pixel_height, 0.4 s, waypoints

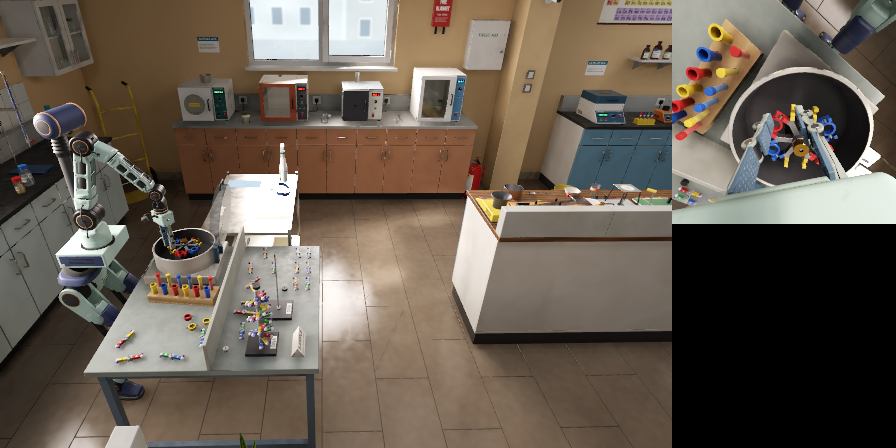R -821 1149 1752, 1 100 1, -79 1 62, 40. Base. Camera 1351, 1 51 86, 100 -1 0

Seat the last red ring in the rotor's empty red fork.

R170262185500529500500 B500500500
